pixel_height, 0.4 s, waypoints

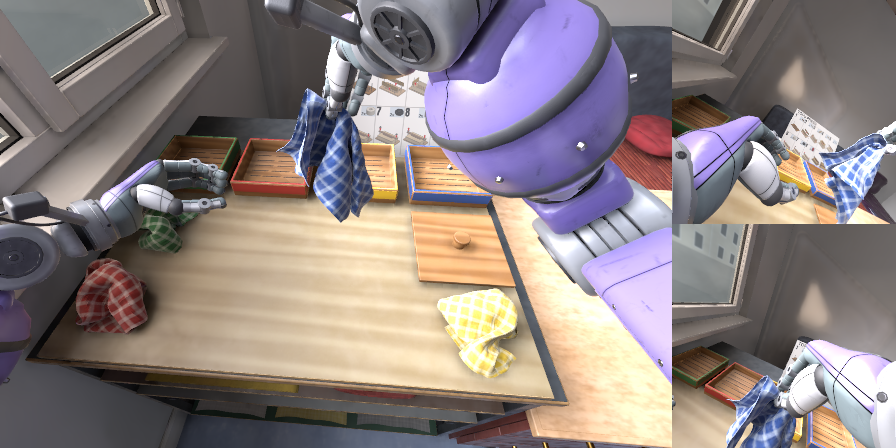R -4 187 356, -26 93 26, 4 -26 97, 0, tips 15 39 124, 21 51 126, 3 49 126, -13 47 121. L -177 298 317, 93 30 20, 19 6 -98, 35, tips 15 -22 124, 21 -72 126, 4 -72 126, -13 -72 122. Base. Head 0 50. Camera 539, 0 77 64, 100 0 0

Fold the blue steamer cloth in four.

R332103352499504500500t506541476i497474486m503487492r500501500 L216188241500500500501t500500500i500501499m500500499r500500500 B500499500 E496501
